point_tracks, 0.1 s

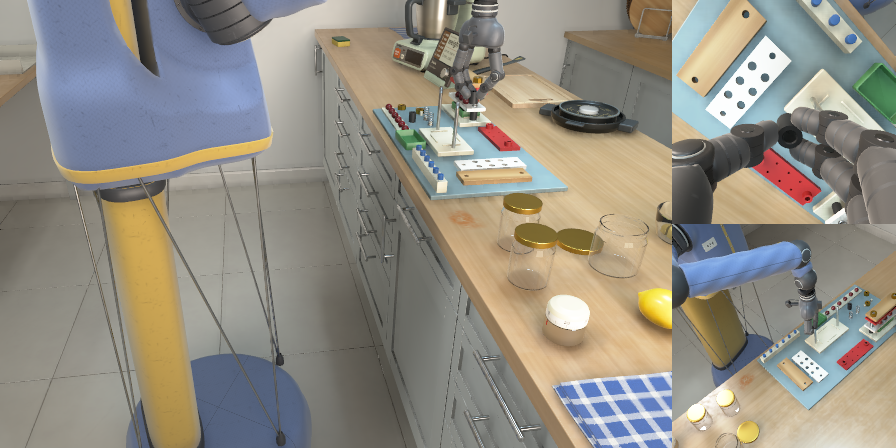R 348 -332 1433, 1 88 48, -74 -32 59, 8, tips 0 -15 176, 15 15 177, -15 16 178. Base. Camera 1518, 0 -87 -48
0: (480.3, 40.0, 1.375)
1: (479.8, 90.6, 1.425)
2: (469.8, 88.5, 1.441)
3: (0.000, -0.015, 0.176)
4: (0.015, 0.015, 0.177)
5: (-0.015, 0.016, 0.178)
base: (0.000, 0.000, 0.000)

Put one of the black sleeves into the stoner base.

0: (466.5, 34.5, 1.397)
1: (465.1, 84.3, 1.449)
2: (458.2, 82.9, 1.461)
3: (0.000, -0.005, 0.172)
4: (0.015, 0.008, 0.175)
5: (-0.015, 0.009, 0.175)
